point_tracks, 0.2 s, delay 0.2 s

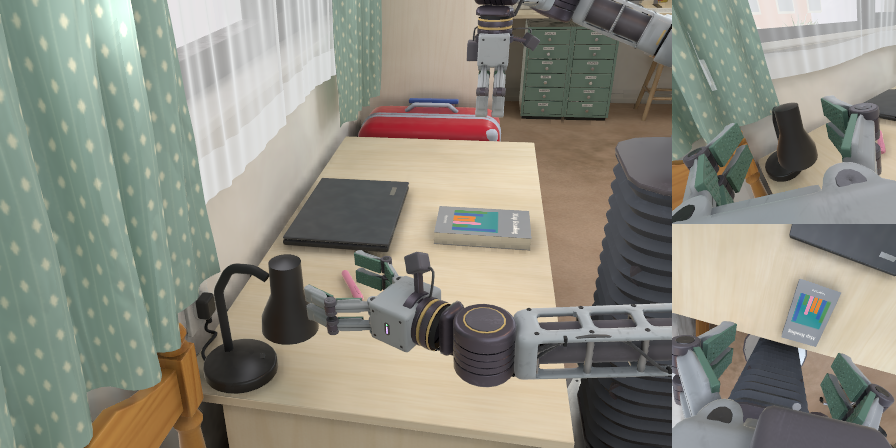R 305 -231 1258, 5 90 44, 23 -44 87, 112. L 3 86 893, -75 -25 61, 65 -41 64, 94. Camera 682, -4 -90 -44
0: (492.7, 44.9, 1.205)
1: (488.2, 116.3, 1.201)
2: (489.3, 97.7, 1.315)
10: (406.6, 312.5, 0.819)
11: (362.2, 265.4, 0.929)
12: (309.3, 303.5, 0.856)

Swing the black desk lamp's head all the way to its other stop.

0: (492.4, 45.1, 1.206)
1: (487.8, 116.5, 1.201)
2: (489.0, 97.9, 1.316)
10: (385.5, 342.8, 0.849)
11: (353.4, 275.0, 0.945)
12: (295.9, 307.5, 0.878)
